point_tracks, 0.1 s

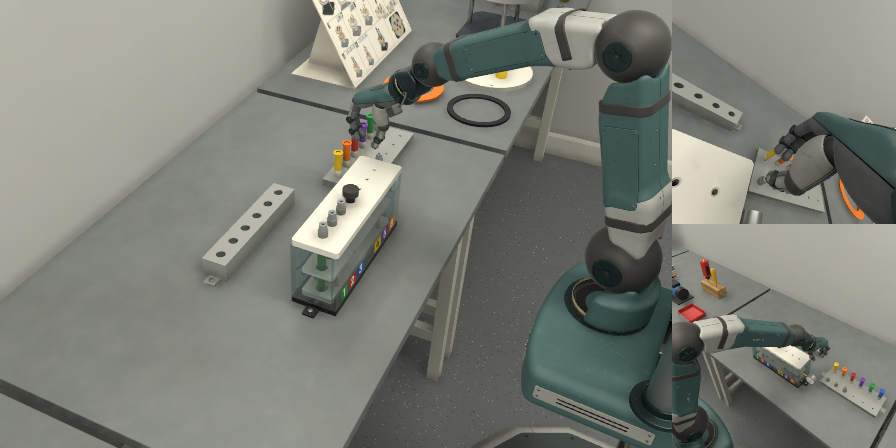R 61 -170 1467, -7 75 66, -72 -50 49, 25, tips 15 27 124, 24 67 125, 7 67 125. Base. Camera 938, 2 -79 -62
0: (372.6, 83.6, 1.388)
1: (374.7, 141.9, 1.456)
2: (357.8, 131.8, 1.478)
3: (0.015, 0.027, 0.124)
4: (0.024, 0.067, 0.125)
5: (0.007, 0.067, 0.125)
base: (0.000, 0.000, 0.000)

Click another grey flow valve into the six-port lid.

0: (378.5, 80.7, 1.443)
1: (379.9, 137.2, 1.510)
2: (364.8, 126.8, 1.534)
base: (0.000, 0.000, -0.001)
